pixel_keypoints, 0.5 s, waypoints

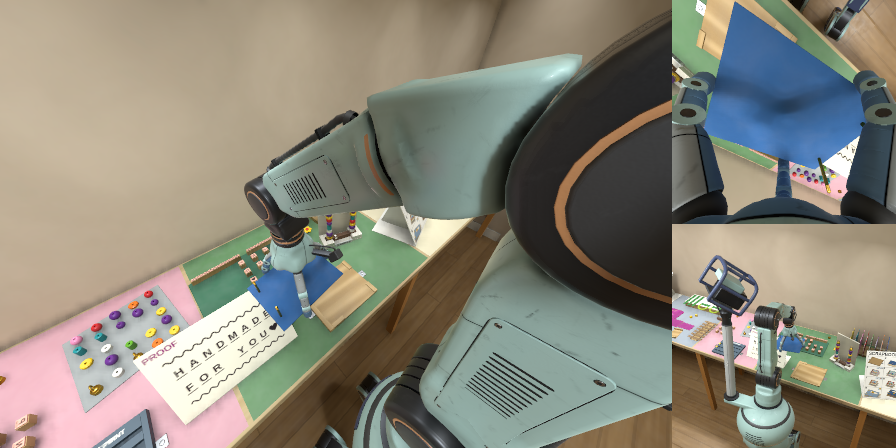R -86 126 529, 2 69 73, -68 54 -49, 142, tips 0 -85 144, 75 43 144, -75 43 144. Base. Camera 682, 0 -74 -67

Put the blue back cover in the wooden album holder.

R455531499t500501501i495499502m505499502 B498438469
